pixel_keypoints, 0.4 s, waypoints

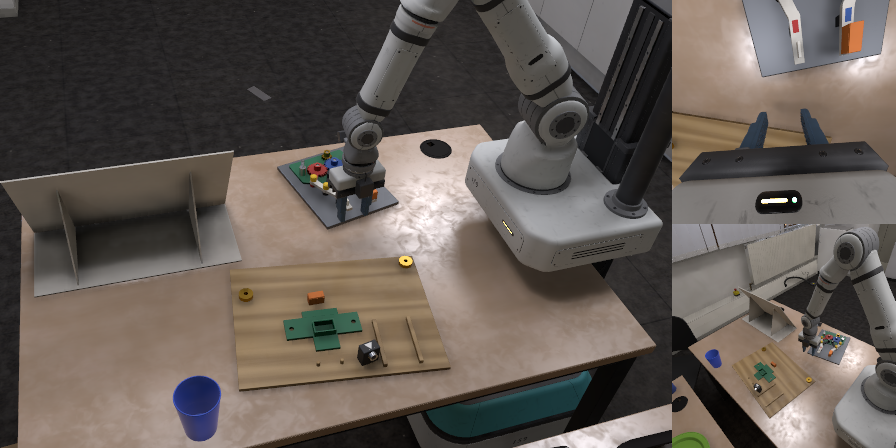R 37 -26 1502, -7 73 68, 90 -25 36, 46. Base. Camera 1076, 6 -74 -67

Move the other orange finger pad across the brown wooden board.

R490496414471565420502556417 B500500500
